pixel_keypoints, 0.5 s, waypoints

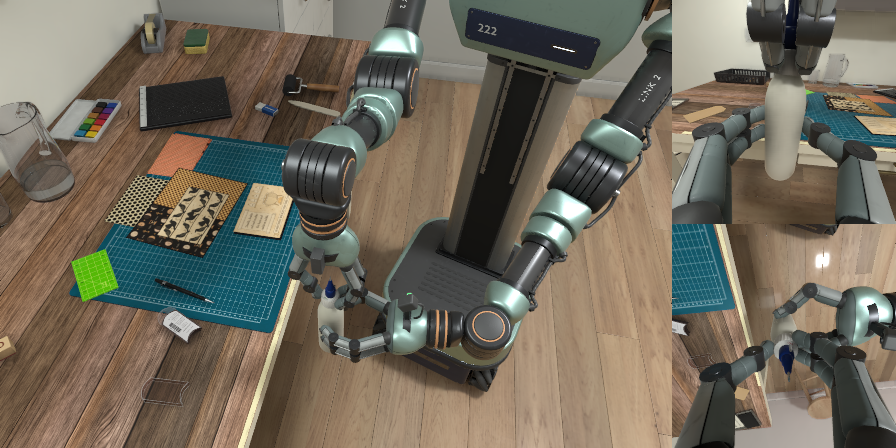R -10 102 769, 4 69 72, 97 15 -19, 19, tips 0 -18 145, 12 17 146, -12 18 147. L -5 153 820, -99 -5 14, 13 -74 66, 32, tips 0 25 145, 12 -24 146, -12 -25 146. Camera 833, 0 -66 -75

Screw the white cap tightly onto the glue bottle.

R490519501489593506497609497t500521491i500486494m500483493 L572652499497627494494658505t500467484i500527489m500529489
